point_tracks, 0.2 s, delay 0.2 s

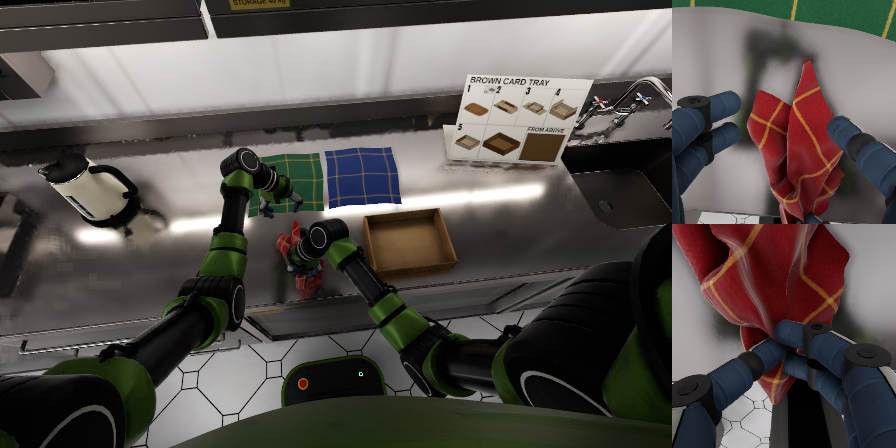R -88 143 911, -1 49 87, 99 -13 8, 0, tips 0 -7 144, 12 3 146, -12 4 145. L -167 -42 952, 0 48 88, 99 -13 7, 58, tips 0 38 145, 12 -36 147, -12 -37 146. Base. Camera 928, 0 -48 -88
0: (302.0, 255.0, 0.806)
1: (302.2, 271.2, 0.911)
2: (308.9, 270.3, 0.912)
3: (0.000, -0.007, 0.144)
4: (0.012, 0.003, 0.146)
5: (-0.012, 0.004, 0.145)
10: (275.3, 187.0, 0.847)
11: (294.1, 208.0, 0.955)
12: (269.3, 211.0, 0.949)
13: (0.000, 0.038, 0.145)
14: (0.012, -0.036, 0.147)
15: (-0.012, -0.037, 0.146)
base: (0.000, 0.000, 0.000)

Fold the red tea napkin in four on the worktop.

0: (301.9, 256.6, 0.816)
1: (296.0, 273.4, 0.919)
2: (315.6, 270.6, 0.923)
3: (0.000, -0.030, 0.146)
4: (0.012, 0.029, 0.146)
5: (-0.012, 0.029, 0.147)
10: (271.4, 187.8, 0.844)
11: (286.9, 209.1, 0.951)
12: (269.6, 211.6, 0.946)
13: (0.000, 0.026, 0.145)
14: (0.012, -0.024, 0.146)
15: (-0.012, -0.026, 0.146)
